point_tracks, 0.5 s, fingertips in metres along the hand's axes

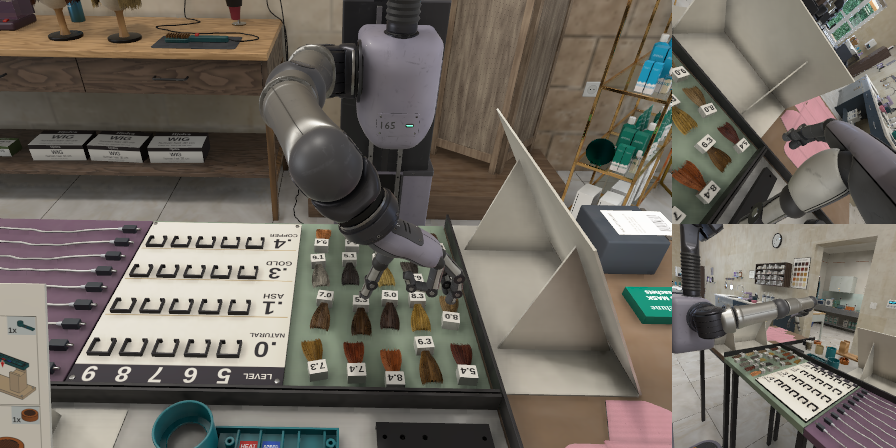R 85 81 569, -1 82 58, 100 1 1, 81, tips 13 -11 103, 20 89 104, 5 90 105, -9 34 56. Base. Camera 1433, 1 -82 -58
0: (417.9, 206.2, 0.500)
1: (364.5, 290.6, 0.568)
2: (449.0, 291.0, 0.569)
3 thumb: (0.013, -0.011, 0.103)
4 index: (0.020, 0.089, 0.104)
5 middle: (0.005, 0.090, 0.105)
6 ring: (-0.009, 0.034, 0.056)
base: (0.000, 0.000, 0.000)

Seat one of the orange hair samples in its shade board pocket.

0: (414.6, 228.8, 0.517)
1: (377.7, 308.2, 0.585)
2: (430.7, 308.4, 0.586)
3 thumb: (0.013, 0.011, 0.105)
4 index: (0.020, 0.064, 0.106)
5 middle: (0.005, 0.067, 0.105)
